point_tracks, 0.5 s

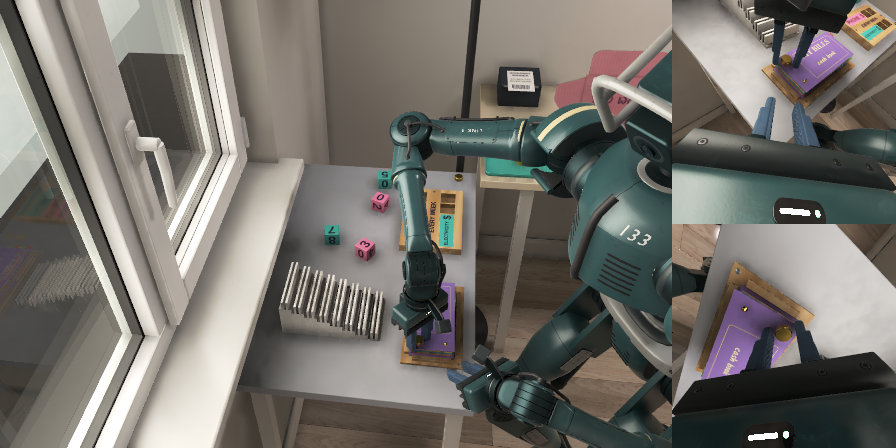R 171 238 1386, 5 74 67, -79 44 -42, 31. L 239 284 1287, -40 -5 92, 85 -39 35, 25. Base. Camera 1161, -5 -73 -68
0: (419.6, 299.7, 1.306)
1: (426.6, 331.9, 1.397)
2: (408.5, 344.5, 1.376)
10: (498.1, 387.7, 1.177)
11: (468.4, 365.4, 1.295)
12: (450.0, 376.2, 1.279)
base: (0.000, 0.000, 0.000)

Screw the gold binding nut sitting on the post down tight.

0: (419.7, 299.4, 1.305)
1: (413.3, 328.5, 1.404)
2: (422.0, 347.2, 1.368)
10: (498.1, 387.6, 1.177)
11: (468.4, 365.4, 1.295)
12: (450.0, 376.2, 1.279)
